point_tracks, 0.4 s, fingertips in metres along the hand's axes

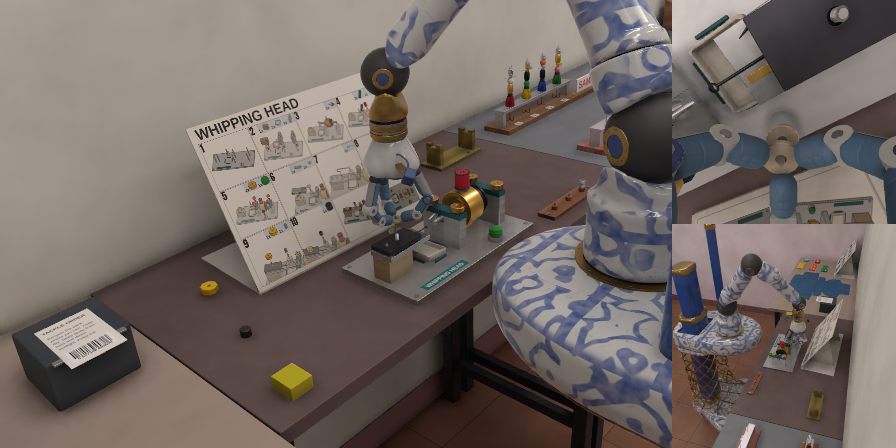R 98 -7 1166, 9 88 46, -96 -4 28, 18, tips 0 -19 132, 15 8 133, -14 8 133. Base. Camera 581, -9 -89 -45
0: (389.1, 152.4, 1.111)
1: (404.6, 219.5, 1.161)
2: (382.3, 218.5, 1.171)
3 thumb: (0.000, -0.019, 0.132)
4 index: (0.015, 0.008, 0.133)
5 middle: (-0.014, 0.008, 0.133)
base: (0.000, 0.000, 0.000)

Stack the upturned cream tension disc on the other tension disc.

0: (389.5, 161.7, 1.118)
1: (400.5, 227.9, 1.170)
2: (386.8, 227.2, 1.177)
3 thumb: (0.000, -0.015, 0.130)
4 index: (0.010, 0.004, 0.130)
5 middle: (-0.010, 0.005, 0.130)
